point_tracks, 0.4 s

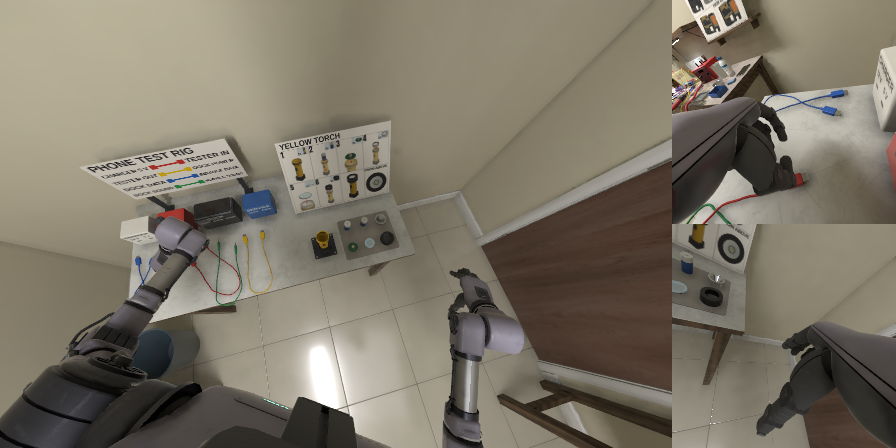R 377 215 715, 0 37 93, 30 -89 35, 96, tips 15 -12 123, 26 105 124, 5 106 125, -16 106 122, -40 102 103. L -586 136 817, -16 25 96, 63 -72 29, 11, tips 15 -28 108, 22 -65 110, 5 -44 74, -11 -40 66, -27 -37 60. Base. Head 17 69. Camera 876, 0 -36 -93
0: (474.8, 286.4, 0.603)
1: (450.9, 308.8, 0.695)
2: (455.0, 272.7, 0.735)
3: (0.015, -0.012, 0.123)
4: (0.026, 0.105, 0.124)
5: (0.005, 0.106, 0.125)
6: (-0.016, 0.106, 0.122)
7: (-0.040, 0.102, 0.103)
10: (154.3, 257.0, 0.703)
11: (178.0, 257.2, 0.822)
12: (171.0, 263.7, 0.813)
13: (0.015, -0.028, 0.108)
14: (0.022, -0.065, 0.110)
15: (0.005, -0.044, 0.074)
16: (-0.011, -0.040, 0.066)
17: (-0.027, -0.037, 0.060)
base: (0.000, 0.000, 0.000)
head: (0.300, 1.198)

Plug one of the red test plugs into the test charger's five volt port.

0: (475.0, 286.4, 0.603)
1: (451.0, 308.8, 0.695)
2: (455.0, 272.7, 0.735)
10: (174.5, 259.1, 0.746)
11: (193.8, 259.2, 0.865)
12: (187.6, 265.7, 0.855)
13: (0.015, -0.027, 0.108)
14: (0.023, -0.064, 0.110)
16: (-0.012, -0.041, 0.065)
17: (-0.027, -0.038, 0.059)
